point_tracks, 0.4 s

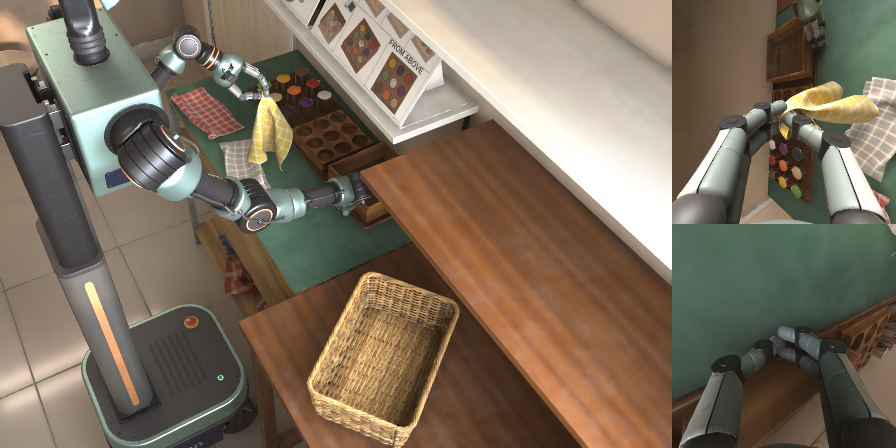R -2 -65 1992, -24 13 96, -42 -91 1, 0, tips 0 -7 143, 12 2 146, -12 1 143. L -196 -348 1871, 74 44 51, -63 72 29, 0, tips 0 6 146, 12 -5 147, -12 -5 147. Base. Camera 1484, 3 -65 -76
0: (345.2, 193.0, 1.877)
1: (335.8, 203.3, 1.992)
2: (332.8, 196.9, 1.992)
3: (0.000, -0.007, 0.143)
4: (0.012, 0.002, 0.146)
5: (-0.012, 0.001, 0.143)
10: (224.3, 66.7, 1.809)
11: (259.0, 94.7, 1.874)
12: (263.5, 88.8, 1.868)
13: (0.000, 0.006, 0.146)
14: (0.012, -0.005, 0.147)
15: (-0.012, -0.005, 0.147)
base: (0.000, 0.000, 0.000)

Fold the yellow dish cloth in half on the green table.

0: (343.2, 192.1, 1.871)
1: (334.0, 202.3, 1.986)
2: (331.0, 195.9, 1.987)
3: (0.000, -0.006, 0.143)
4: (0.012, 0.002, 0.145)
5: (-0.012, 0.006, 0.146)
10: (224.7, 66.6, 1.810)
11: (259.4, 94.6, 1.875)
12: (263.9, 88.8, 1.869)
13: (0.000, -0.010, 0.138)
14: (0.012, 0.008, 0.141)
15: (-0.012, 0.009, 0.141)
